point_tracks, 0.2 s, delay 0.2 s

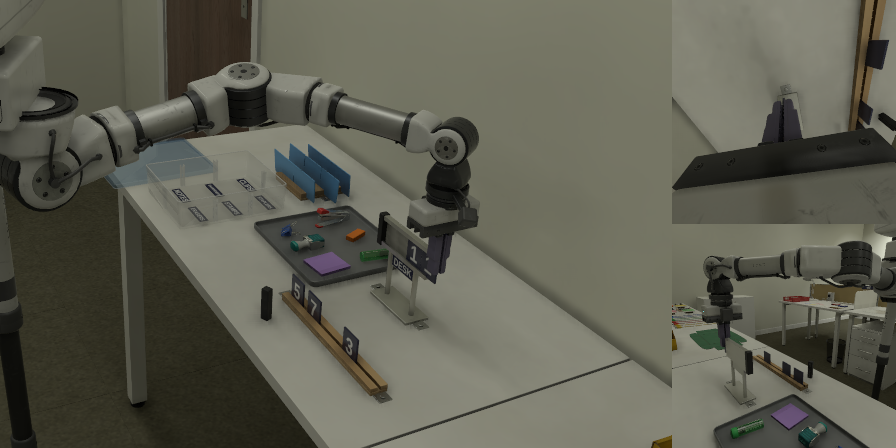R 169 70 1477, -7 89 45, -87 17 -47, 3. Camera 846, 7 -89 -45
0: (444.5, 200.1, 1.423)
1: (441.2, 263.4, 1.482)
2: (430.0, 266.0, 1.471)

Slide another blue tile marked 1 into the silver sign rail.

0: (440.8, 197.7, 1.430)
1: (436.9, 261.0, 1.489)
2: (427.2, 263.2, 1.479)
